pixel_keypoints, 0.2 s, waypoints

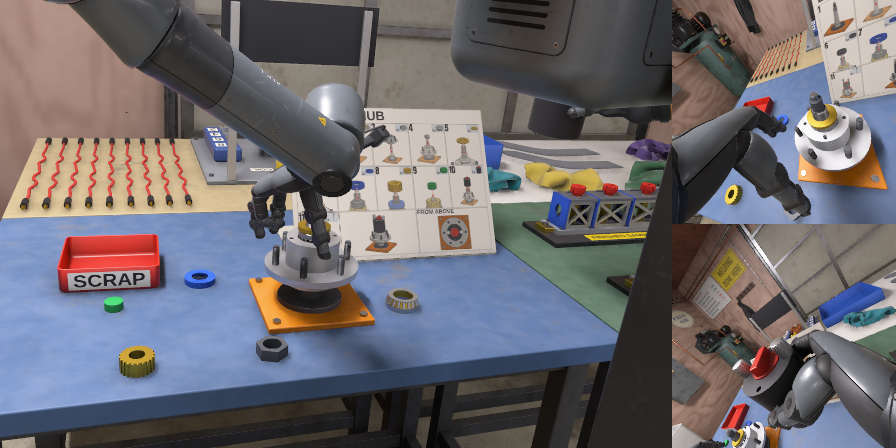R 364 -198 1029, -97 22 -8, -16 -37 92, 77, tips 9 1 123, 28 93 125, 6 95 124, -17 96 121. L -61 20 911, 4 90 44, 74 27 -62, 96, tips 17 13 122, 29 -102 125, 6 -107 125, -13 -40 67. Base. Camera 505, 8 -93 -36

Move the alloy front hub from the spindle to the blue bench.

R793291498736322505712307492t508542496i498476500m500486499r501495500 L453373517488508512442474523t500501500i500497499m500500500r500499500 B500500500
